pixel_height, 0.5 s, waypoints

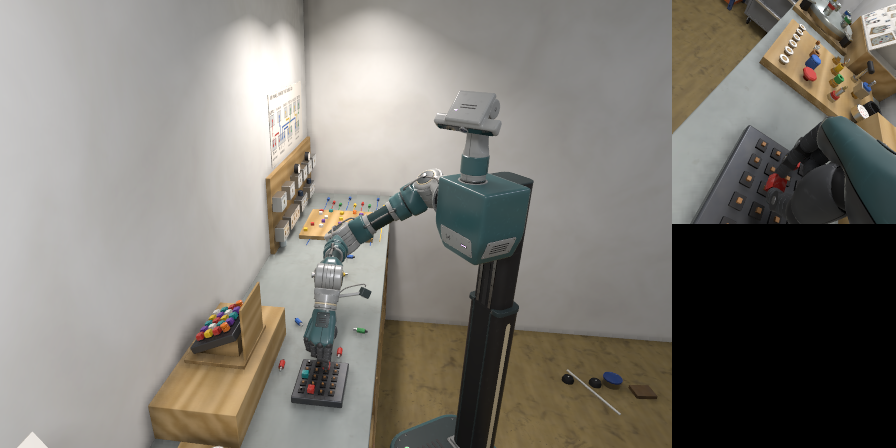R -27 790 953, 0 100 0, -19 0 -98, 4, tips 16 34 124, 16 61 125, 7 45 62, -10 43 56, -22 42 51. Base. Camera 866, 0 39 92, 100 0 0

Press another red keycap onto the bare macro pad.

R326362074500500500496t501516494i503484494m500500500r500500500l500500500 B500500501
